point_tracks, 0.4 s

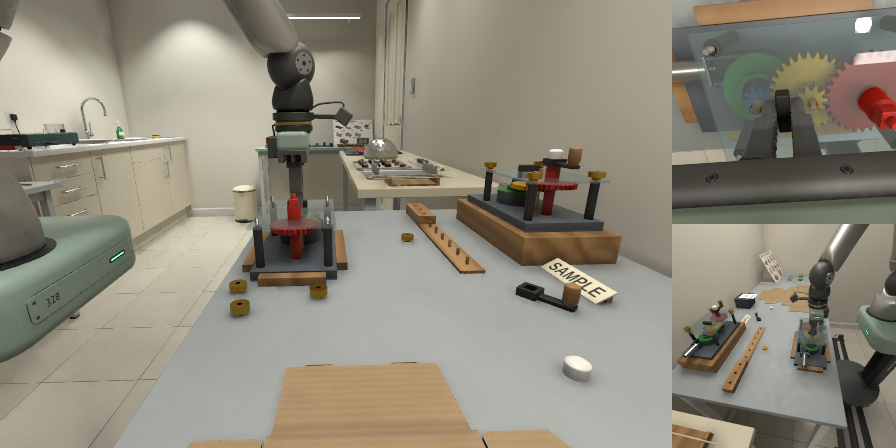R -70 -42 629, 1 96 28, 3 28 -96, 11. Base. Camera 1029, -1 -96 -28
0: (293.1, 130.8, 0.596)
1: (296.8, 197.7, 0.644)
2: (295.5, 201.4, 0.615)
base: (0.000, 0.000, 0.000)

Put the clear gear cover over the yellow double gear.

0: (293.2, 131.7, 0.596)
1: (296.7, 199.1, 0.640)
2: (295.8, 201.5, 0.620)
